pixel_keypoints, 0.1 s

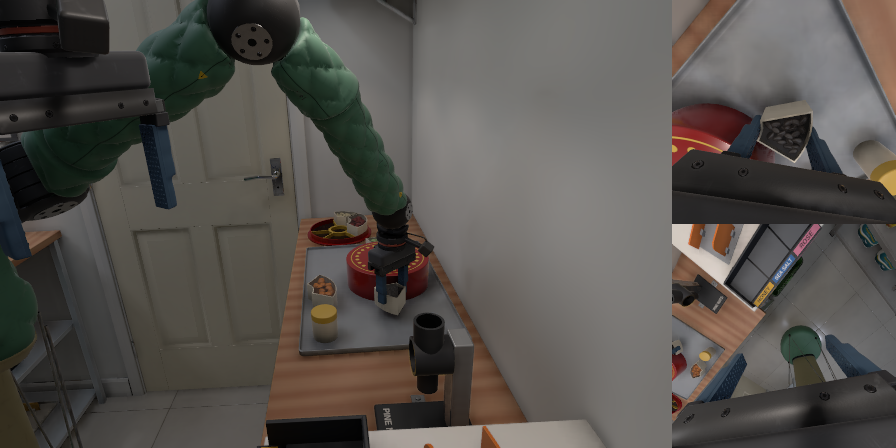R -191 -8 345, 5 93 35, -56 32 -76, 110. L 132 162 1005, 5 93 35, -76 27 -59, 58. Base. Camera 1411, -5 -93 -35

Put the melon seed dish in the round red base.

R220246499332453499170527498 L554502485543582488564567484 B500500500
